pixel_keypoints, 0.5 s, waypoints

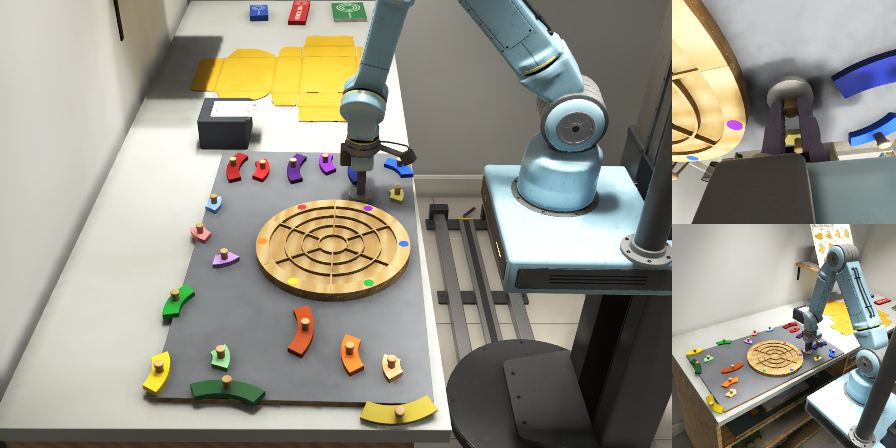R 51 -74 1503, -1 81 59, 2 -58 81, 13. Base. Camera 859, 0 -81 -58

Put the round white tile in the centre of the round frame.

R524345479523430484523423477
